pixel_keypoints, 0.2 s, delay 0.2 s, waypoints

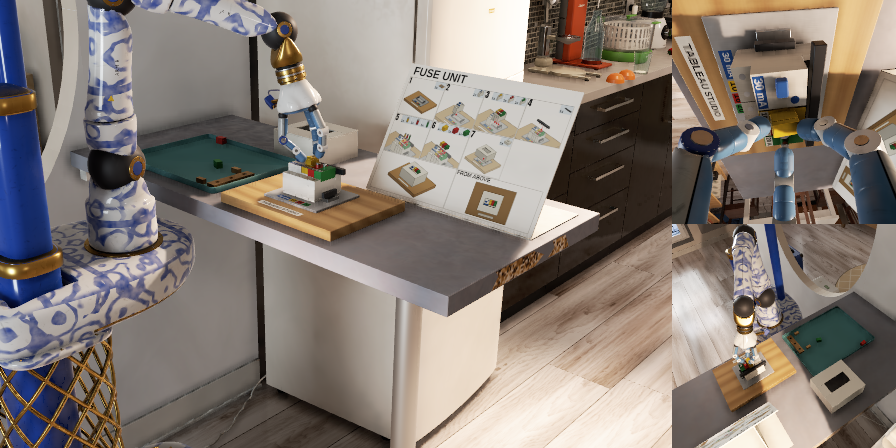R -49 -148 1700, 26 93 25, 94 -30 16, 25, tips 0 -22 147, 17 12 147, -16 10 146. Base. Camera 614, 1 -93 -37

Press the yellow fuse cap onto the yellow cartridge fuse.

R460307500463397499488386501t500496500i505501500m494503501 B500500500
